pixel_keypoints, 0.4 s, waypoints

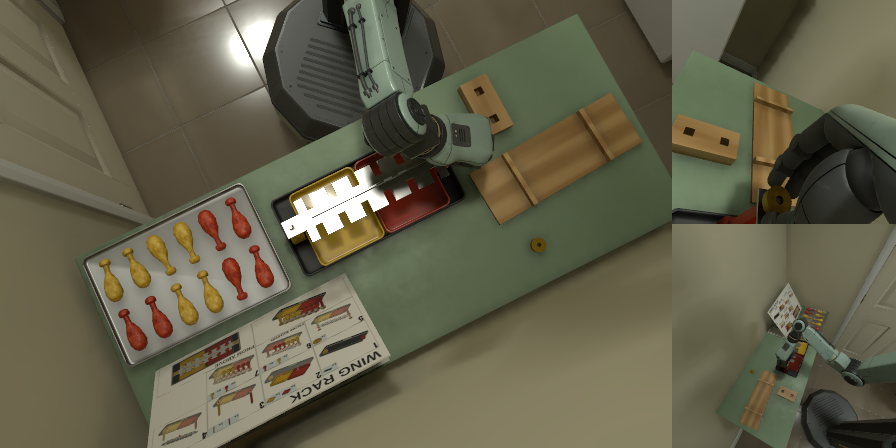R 203 -135 1032, 1 12 99, 100 -6 0, 24, tips 19 34 149, 31 77 151, 9 77 150, -14 48 79. Base. Camera 2028, -1 -12 -99

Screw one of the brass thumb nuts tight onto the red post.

R628355501606379501621388500t501509497i499493498m499497498r500500496 B500500500
